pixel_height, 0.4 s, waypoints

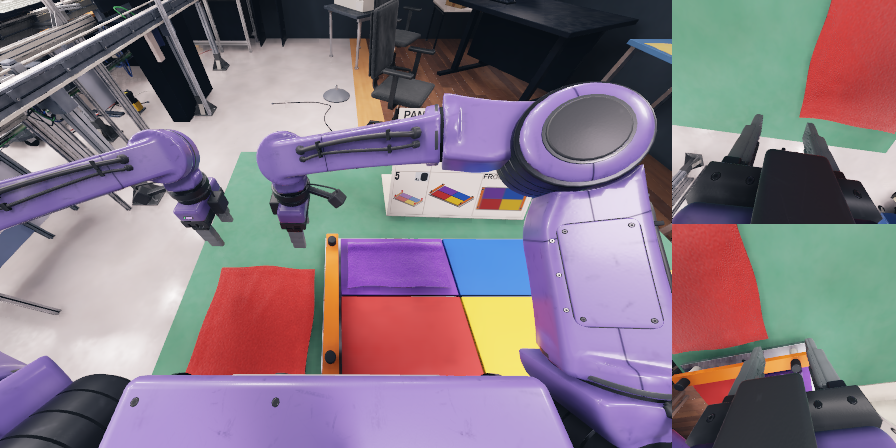R -81 438 294, 0 100 -1, 3 1 100, 58. L -271 438 298, 1 100 -1, -2 -1 -100, 59. Base. Head 0 54. Camera 560, 0 81 58, 100 0 0

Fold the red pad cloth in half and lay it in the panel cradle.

R297230121501500500500 L217228122500500501500 B500500500
